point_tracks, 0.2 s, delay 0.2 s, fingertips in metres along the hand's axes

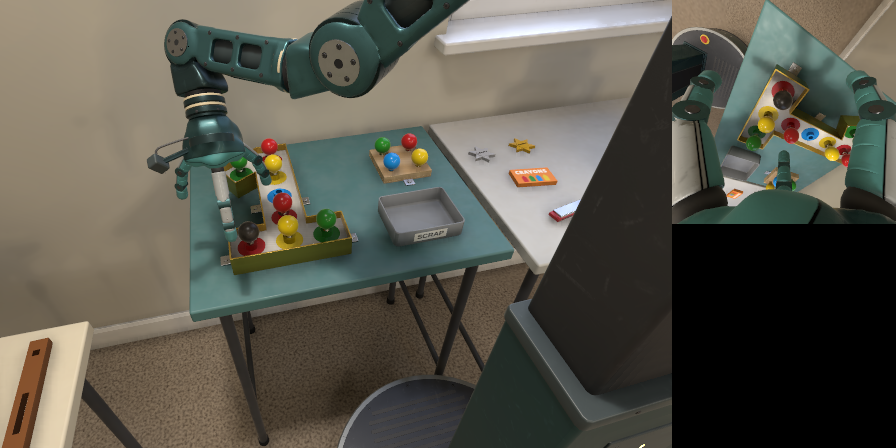R -187 -41 740, 1 73 68, -26 -66 71, 148, tips 0 -84 153, 73 42 153, -73 42 153. Base. Camera 637, -1 -73 -68
0: (211.3, 138.1, 0.658)
1: (229.7, 232.0, 0.681)
2: (221.8, 170.8, 0.800)
3 thumb: (0.000, -0.084, 0.153)
4 index: (0.073, 0.042, 0.153)
5 middle: (-0.073, 0.042, 0.153)
base: (0.000, 0.000, 0.000)

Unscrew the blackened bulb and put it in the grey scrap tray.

0: (210.6, 138.5, 0.658)
1: (229.1, 232.4, 0.681)
2: (221.3, 170.9, 0.799)
base: (0.000, 0.000, -0.013)
